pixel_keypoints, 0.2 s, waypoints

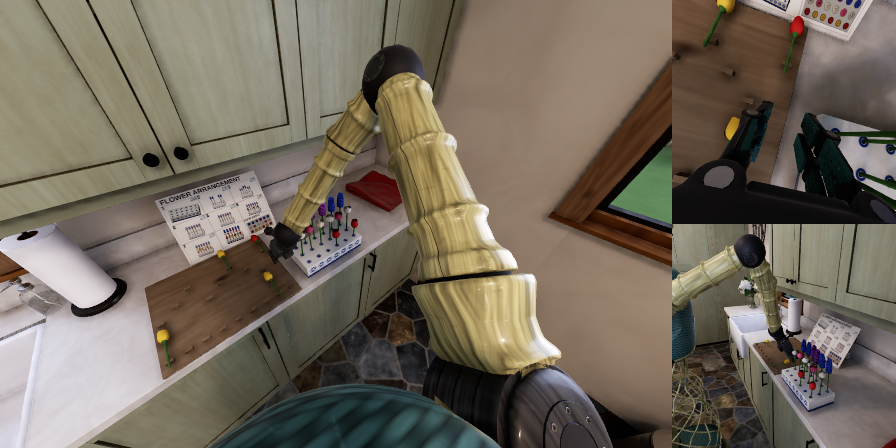R -228 121 900, -33 40 85, 77 -41 49, 40. Base. Camera 769, 0 -77 -64

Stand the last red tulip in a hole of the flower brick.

R443523516433546512446535512 B500500500
